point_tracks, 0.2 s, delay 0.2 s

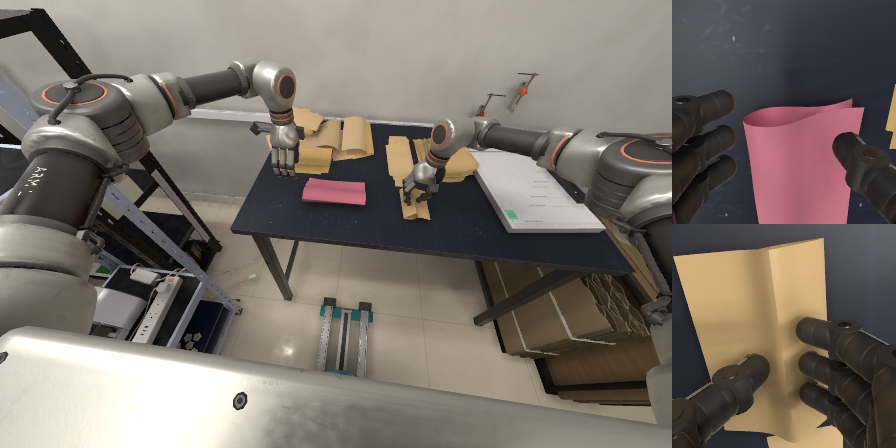R 262 -88 749, -12 60 79, -98 -18 -2, 17, tips 0 -18 145, 23 16 147, 0 17 147, -23 16 147. L -139 -180 700, 0 62 79, 20 -77 60, 60, tips 0 40 145, 23 -38 147, 0 -38 147, -23 -37 146. Camera 1321, 0 -62 -79
0: (429.7, 168.3, 0.654)
1: (418.8, 197.8, 0.749)
2: (408.0, 195.8, 0.748)
3: (0.000, -0.018, 0.145)
4: (0.023, 0.016, 0.147)
5: (0.000, 0.017, 0.147)
6: (-0.023, 0.016, 0.147)
10: (283.7, 128.9, 0.605)
11: (294.7, 157.7, 0.724)
12: (286.4, 173.4, 0.676)
13: (0.000, 0.040, 0.145)
14: (0.023, -0.038, 0.147)
15: (0.000, -0.038, 0.147)
16: (-0.023, -0.037, 0.146)

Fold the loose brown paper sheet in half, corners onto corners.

0: (424.8, 170.9, 0.662)
1: (418.0, 199.7, 0.756)
2: (406.8, 198.5, 0.758)
4: (0.023, 0.017, 0.147)
6: (-0.023, 0.016, 0.146)
10: (283.6, 129.0, 0.606)
11: (294.6, 157.7, 0.724)
12: (286.3, 173.4, 0.676)
16: (-0.023, -0.038, 0.147)
